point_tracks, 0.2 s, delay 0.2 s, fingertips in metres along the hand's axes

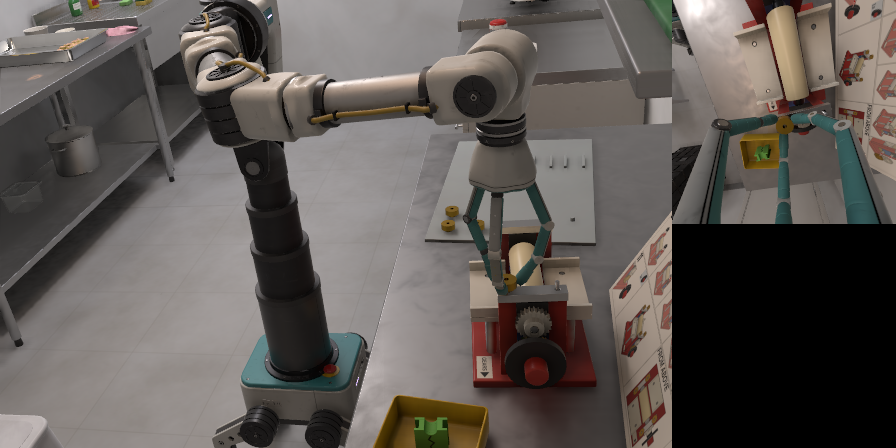R 228 74 991, 13 88 46, 60 30 -74, 24, tips 0 -18 200, 16 10 200, -16 9 200. Base. Camera 727, -13 -88 -46
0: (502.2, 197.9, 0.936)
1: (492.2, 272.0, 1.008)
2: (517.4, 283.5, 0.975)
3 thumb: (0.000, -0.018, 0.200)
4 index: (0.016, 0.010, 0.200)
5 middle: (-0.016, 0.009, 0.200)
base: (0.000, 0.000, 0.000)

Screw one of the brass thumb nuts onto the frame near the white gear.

0: (502.5, 198.1, 0.937)
1: (497.5, 274.2, 1.002)
2: (512.2, 281.4, 0.982)
3 thumb: (0.000, -0.006, 0.195)
4 index: (0.000, 0.000, 0.193)
5 middle: (0.002, -0.001, 0.193)
